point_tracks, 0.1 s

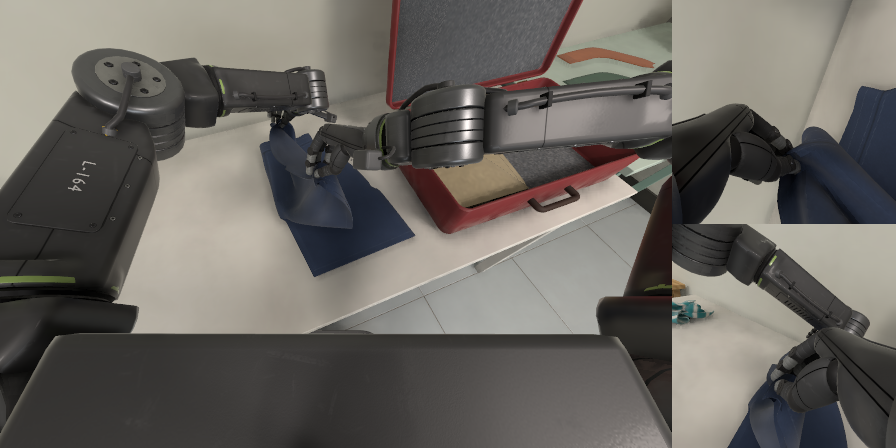R -31 -81 380, -49 51 71, -48 -83 27, 0, tips 11 40 101, 19 49 106, 3 49 106, -11 43 102, -24 43 92. L -149 -280 646, -52 40 76, 19 91 -36, 0, tips 14 -34 105, 18 -47 106, 4 -45 106, -10 -39 103, -24 -40 92. Base. Head 0 60. Camera 1313, 0 -49 -87
0: (357.3, 109.2, 0.295)
1: (318.9, 177.5, 0.377)
2: (313.2, 167.9, 0.383)
3: (0.011, 0.040, 0.101)
4: (0.019, 0.049, 0.106)
5: (0.003, 0.049, 0.106)
6: (-0.011, 0.043, 0.102)
7: (-0.024, 0.043, 0.092)
10: (298.1, 84.0, 0.555)
11: (281.1, 124.0, 0.642)
12: (280.4, 118.4, 0.649)
13: (0.014, -0.034, 0.105)
14: (0.018, -0.047, 0.106)
15: (0.004, -0.045, 0.106)
16: (-0.010, -0.039, 0.103)
17: (-0.024, -0.040, 0.092)
base: (0.000, 0.000, 0.000)
head: (0.001, 1.048)

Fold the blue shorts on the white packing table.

0: (356.8, 109.2, 0.294)
1: (318.5, 177.6, 0.376)
2: (312.8, 168.0, 0.382)
3: (0.018, 0.067, 0.082)
4: (0.017, 0.025, 0.093)
5: (0.004, 0.036, 0.099)
6: (-0.011, 0.042, 0.102)
10: (297.6, 83.9, 0.554)
11: (280.8, 123.9, 0.641)
12: (280.0, 118.4, 0.649)
13: (0.020, -0.076, 0.077)
14: (0.016, -0.021, 0.093)
15: (0.004, -0.032, 0.099)
16: (-0.010, -0.039, 0.102)
base: (0.011, -0.027, 0.000)
head: (0.000, 1.048)
